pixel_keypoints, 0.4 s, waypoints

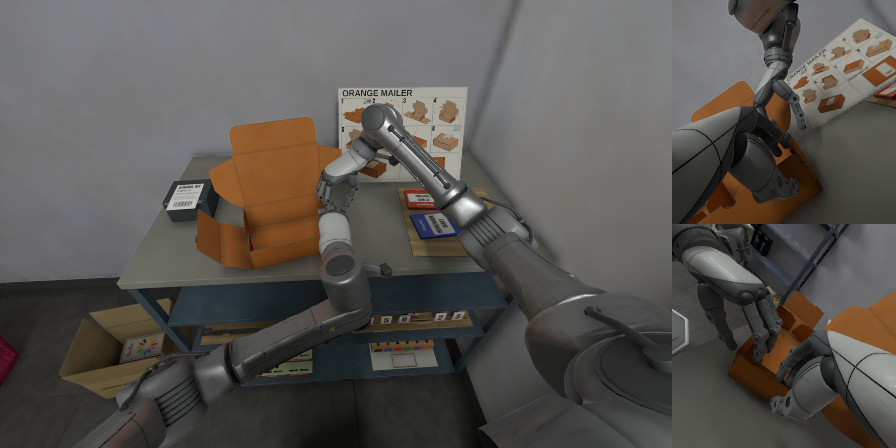R 8 -53 755, -3 72 69, -96 19 -23, 23, tips 15 29 134, 24 67 133, 6 69 134, -11 73 131. L -1 23 705, -9 16 98, 13 98 -15, 43, tips 14 -23 134, 25 -84 136, 6 -79 135, -11 -79 131. Base. Head -19 44. Camera 1410, 0 -73 -69

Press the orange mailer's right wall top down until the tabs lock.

R504424525512477522494482521t500499500i501510505m501504503r500500500 L502506523498533518496506517t500500500i497534490m500501500r500499500 B500500500 E501500
